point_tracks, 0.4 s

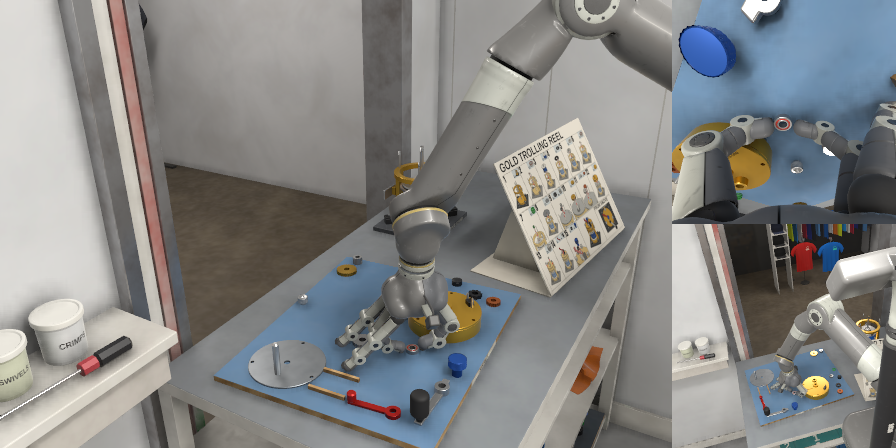R 137 226 1188, 2 85 53, -99 10 -13, 23, tips 0 -24 158, 30 122 160, 0 22 160, -30 123 158. Base. Camera 1522, -4 -91 -41
0: (413.6, 295.1, 1.124)
1: (422.1, 345.6, 1.191)
2: (398.9, 348.5, 1.186)
3: (0.000, -0.024, 0.158)
4: (0.030, 0.122, 0.160)
5: (0.000, 0.022, 0.160)
6: (-0.030, 0.123, 0.158)
base: (0.000, 0.000, 0.000)

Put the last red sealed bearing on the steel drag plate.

0: (413.6, 295.2, 1.124)
1: (419.1, 346.0, 1.190)
2: (402.0, 348.2, 1.186)
3: (0.000, -0.021, 0.158)
4: (0.030, 0.125, 0.157)
5: (0.000, 0.015, 0.160)
6: (-0.030, 0.125, 0.157)
